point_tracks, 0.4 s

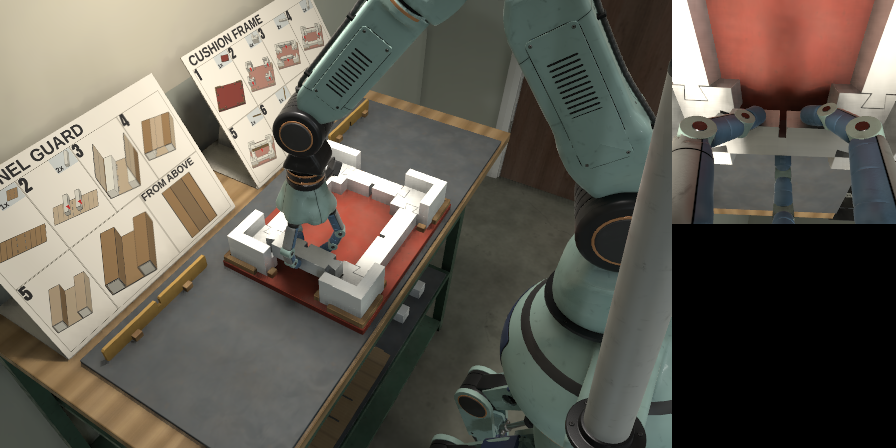R -49 41 960, -2 73 68, 51 60 -62, 43, tips 0 -28 146, 24 12 146, -29 16 147. Base. Camera 782, -1 -71 -70
0: (305.2, 193.3, 0.878)
1: (297.7, 235.9, 0.979)
2: (315.3, 259.0, 0.940)
3: (0.000, -0.028, 0.146)
4: (0.024, 0.012, 0.146)
5: (-0.029, 0.016, 0.147)
base: (0.000, 0.000, 0.000)

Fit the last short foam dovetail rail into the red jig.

0: (305.6, 197.3, 0.883)
1: (300.1, 241.9, 0.980)
2: (313.6, 259.6, 0.949)
4: (0.021, 0.012, 0.145)
5: (-0.025, 0.014, 0.146)
